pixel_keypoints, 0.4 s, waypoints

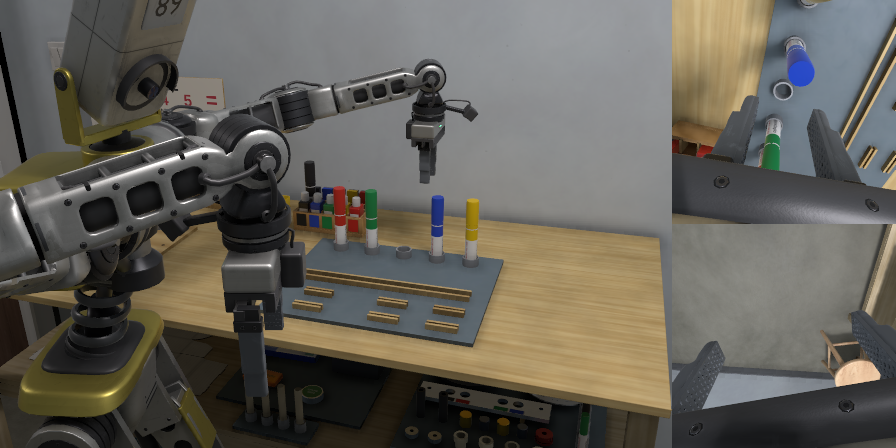R -72 127 734, 4 92 38, 6 -39 92, 110. L 196 -107 1537, 3 92 39, -34 37 -86, 44. Base. Camera 1524, -4 -92 -38

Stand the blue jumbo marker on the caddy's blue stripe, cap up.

R420524500 L601354492597444492603430492 B500500500
